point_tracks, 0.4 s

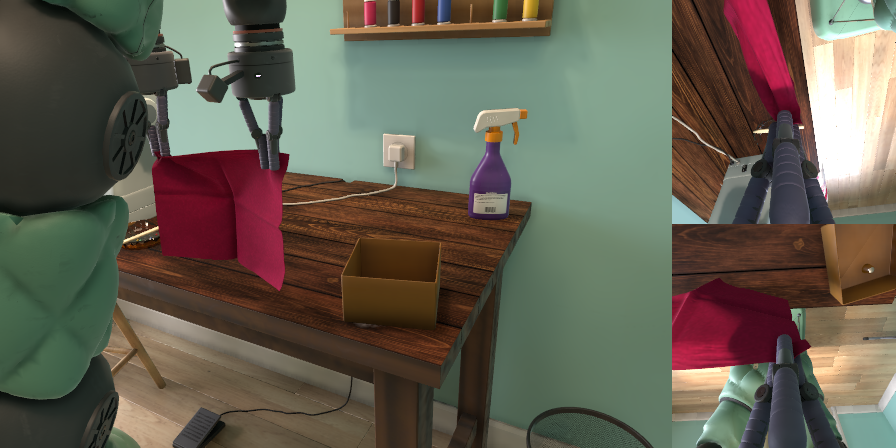R -90 -88 687, 5 92 39, 100 -5 -2, 4. L -278 -121 790, 5 92 38, -25 38 -89, 4. Camera 402, -5 -92 -38
0: (261.1, 70.0, 0.641)
1: (262.1, 160.2, 0.687)
2: (278.9, 159.4, 0.687)
10: (146.3, 69.4, 0.744)
11: (156.4, 149.5, 0.779)
12: (165.1, 145.8, 0.801)

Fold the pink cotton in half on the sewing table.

0: (261.9, 70.4, 0.641)
1: (264.1, 160.5, 0.687)
2: (278.4, 159.8, 0.687)
10: (146.2, 69.1, 0.744)
11: (157.0, 148.9, 0.781)
12: (164.1, 145.8, 0.799)
